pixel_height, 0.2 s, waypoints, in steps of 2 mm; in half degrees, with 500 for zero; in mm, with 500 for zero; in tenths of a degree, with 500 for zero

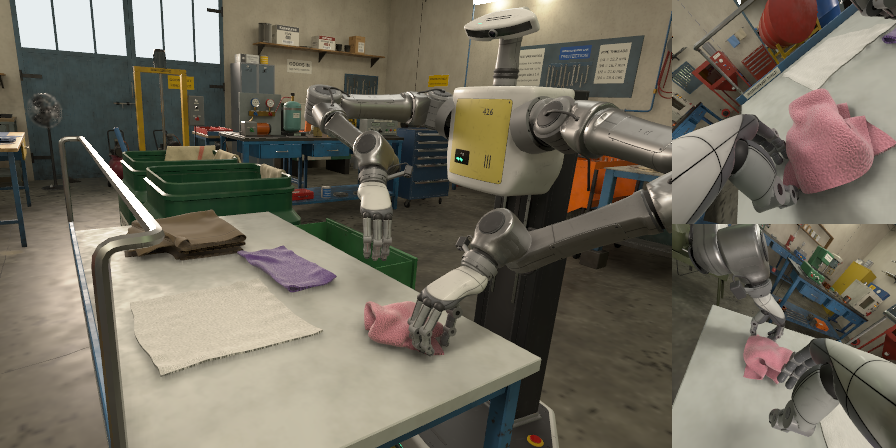R 107 308 925, 0 100 0, 0 0 -100, 38, tips 14 23 134, 25 78 135, 6 77 135, -11 78 131. L 196 413 728, -6 100 -3, 88 7 46, 39, tips 14 -23 134, 25 -78 136, 7 -78 136, -11 -78 132. Base. Camera 1236, 1 26 96, 100 -4 0

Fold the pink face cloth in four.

R378249464500500500501t500500500i500500500m500500500r500500500 L431341410500500500501t500500500i500500500m500500500r500500500 B500500500
